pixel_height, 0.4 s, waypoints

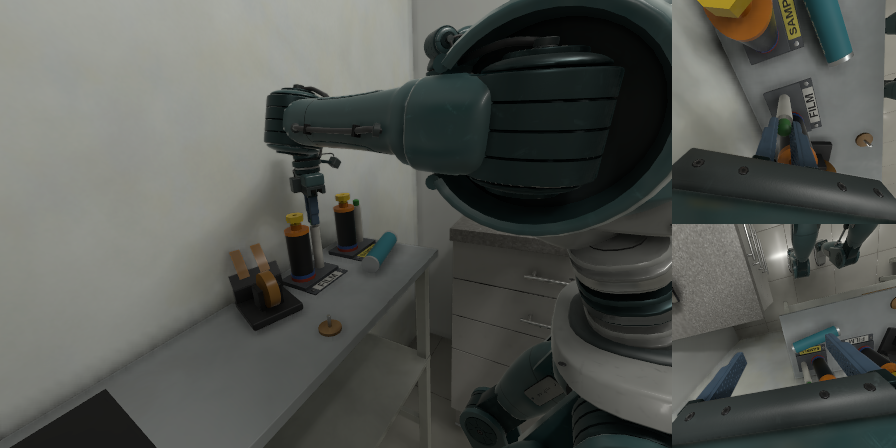R 257 68 814, 0 100 0, -61 0 -80, 110. L -84 235 780, -1 100 0, 38 0 -93, 18. Base. Camera 385, -3 31 95, 99 11 0

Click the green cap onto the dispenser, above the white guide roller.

R440136317 L313223133500500500482 B500500500
